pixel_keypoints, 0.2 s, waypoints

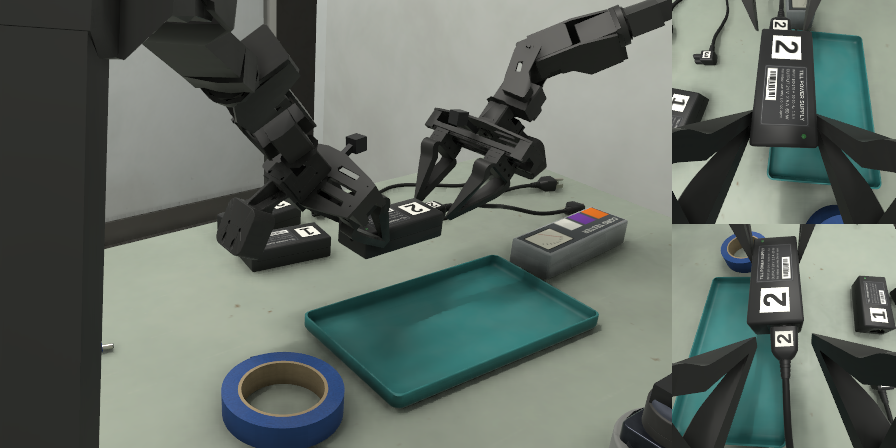R 119 -24 863, -56 83 -7, -61 -36 70, 50. L 30 8 795, 48 57 67, 58 37 -72, 50. Camera 450, 4 -91 -42

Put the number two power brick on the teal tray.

R657341500622482502582455498 L471404500546527502509492498
